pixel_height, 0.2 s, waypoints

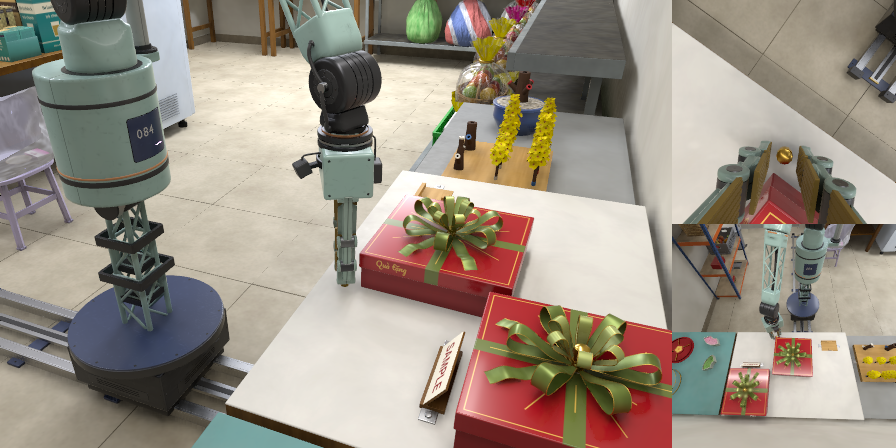R 12 556 854, 0 100 0, -9 0 100, 33. Base. Camera 600, 0 48 88, 100 1 0

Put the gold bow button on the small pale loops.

R344266040500500500500 B500500500
